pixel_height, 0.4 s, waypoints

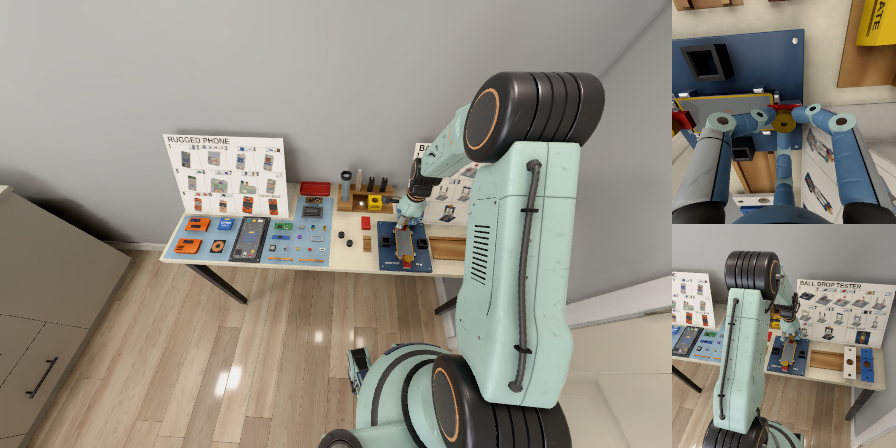R 251 691 460, 0 100 0, 60 0 80, 21, tips 0 -19 144, 16 9 144, -16 9 145. Base. Camera 744, 0 84 55, 100 0 0

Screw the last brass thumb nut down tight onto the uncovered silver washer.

R403221053500549500485t500515493i480491489m520489488 B500500500
